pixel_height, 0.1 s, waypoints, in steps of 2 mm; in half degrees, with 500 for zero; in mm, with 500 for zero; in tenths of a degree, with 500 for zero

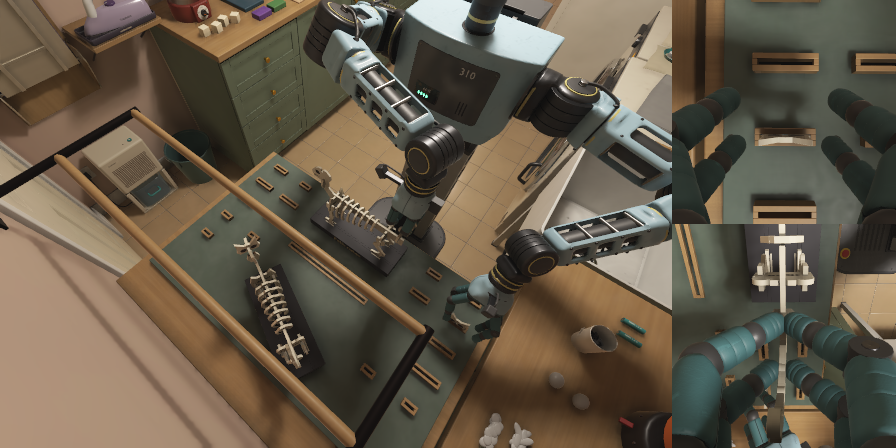R 156 571 329, 0 100 0, 63 0 78, 0, tips 19 -6 131, 19 7 131, -19 7 131, -19 -10 131. L 298 701 144, -31 87 -39, -78 0 63, 55, tips 19 36 131, 19 -36 131, -19 -36 131, -19 35 131. Base. Camera 1661, 1 87 49, 100 -1 0

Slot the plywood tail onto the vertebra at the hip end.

R403221545500500500500t500502499i500497498m500496498r500505499 L462321480500499500501t500501500i500500500m500500500r500500500 B500500500
